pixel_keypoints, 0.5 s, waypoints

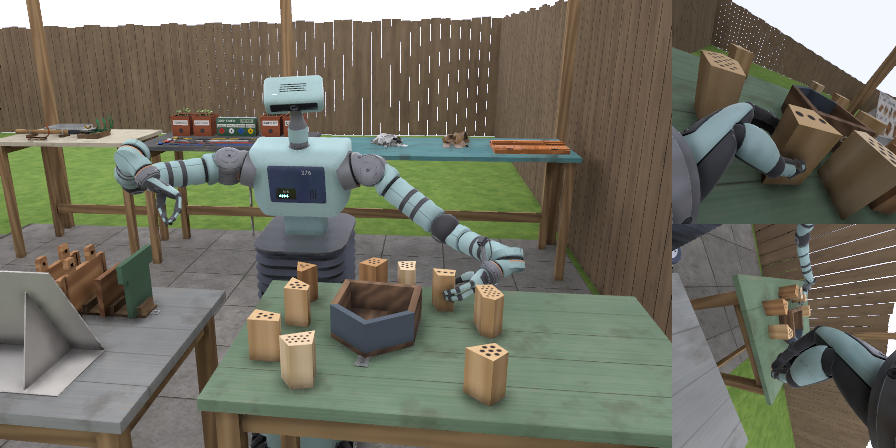R -436 -9 1521, 4 97 -25, 100 -3 4, 0, tips 13 36 104, 18 44 105, 3 42 105. L 284 169 1501, -94 29 19, 10 -31 95, 39, tips 12 -13 105, 17 -64 106, 3 -64 105. Base. Camera 1491, -2 -95 -30

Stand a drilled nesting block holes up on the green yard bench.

R334429500t501503499i500498499m500500501 L655577500608588504610606496t500506500i500493500m500494500 B500500500
